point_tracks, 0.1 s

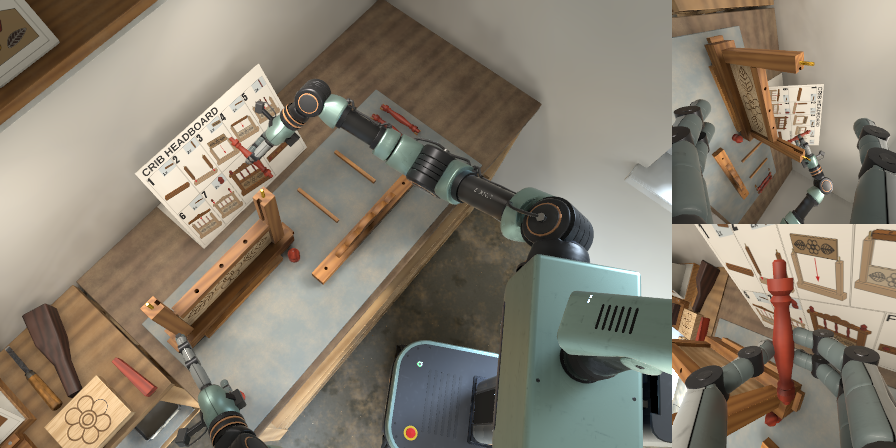R -207 -168 1350, -66 49 56, 25 -57 79, 13, tips 0 -16 145, 12 15 146, -12 14 146. L -244 260 987, -45 -43 78, -32 -74 -59, 126, tips 0 75 145, 12 -74 147, -12 -74 147. Base. Camera 1415, 0 -36 -93
0: (281.2, 127.0, 1.282)
1: (249.5, 158.6, 1.337)
2: (254.4, 152.3, 1.363)
3: (0.000, -0.016, 0.145)
4: (0.012, 0.015, 0.146)
5: (-0.012, 0.014, 0.146)
10: (219.9, 411.8, 0.893)
11: (181.4, 341.2, 0.944)
12: (219.0, 388.2, 1.030)
13: (0.000, 0.075, 0.145)
14: (0.012, -0.074, 0.147)
15: (-0.012, -0.074, 0.147)
base: (0.000, 0.000, 0.000)

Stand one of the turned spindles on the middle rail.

0: (264.2, 136.7, 1.248)
1: (230.4, 168.3, 1.295)
2: (232.8, 164.3, 1.312)
3: (0.000, 0.004, 0.136)
4: (0.012, -0.001, 0.139)
5: (-0.012, 0.000, 0.140)
10: (219.9, 411.8, 0.893)
11: (181.5, 341.2, 0.944)
12: (218.9, 388.2, 1.030)
13: (0.000, 0.075, 0.146)
